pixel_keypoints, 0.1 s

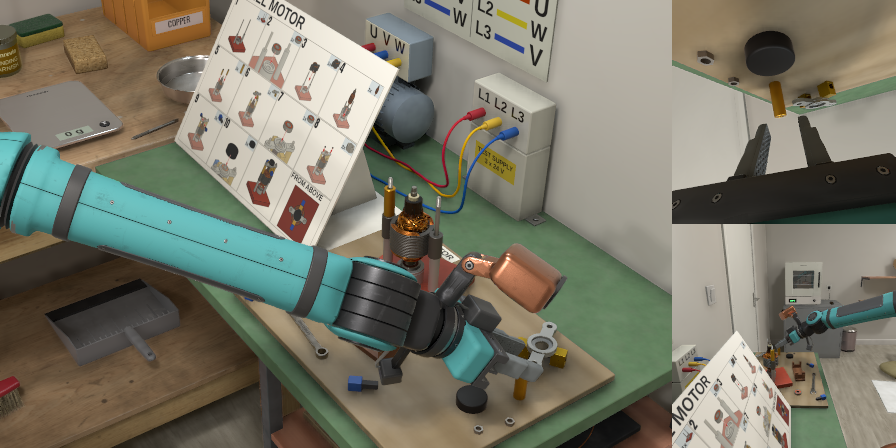R 213 155 1154, 79 32 53, -31 -53 79, 34. Camera 853, 0 -83 -56

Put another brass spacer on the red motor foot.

R607681512
